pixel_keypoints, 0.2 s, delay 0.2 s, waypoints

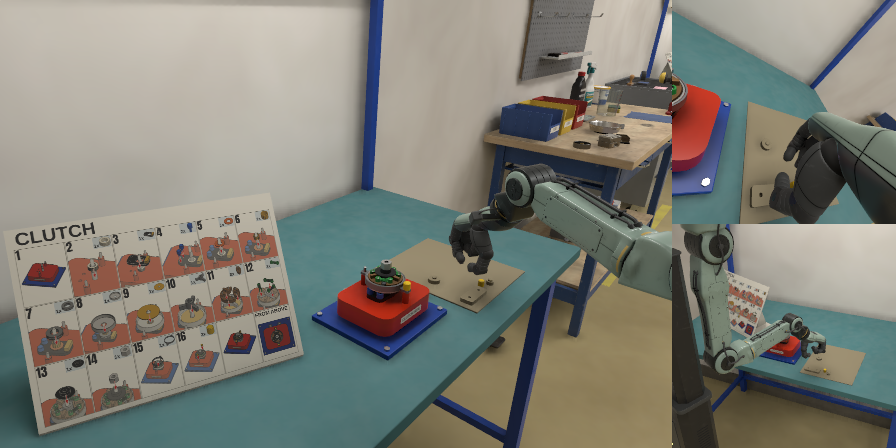R 282 94 1110, -3 91 41, -31 -40 86, 10, tips 22 35 129, 23 77 131, 8 53 90, -13 48 79. Base. Camera 587, 3 -92 -39

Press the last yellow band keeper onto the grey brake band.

R648492531643569533636561527t500500500i500500500m500500500r500500500 B500500500
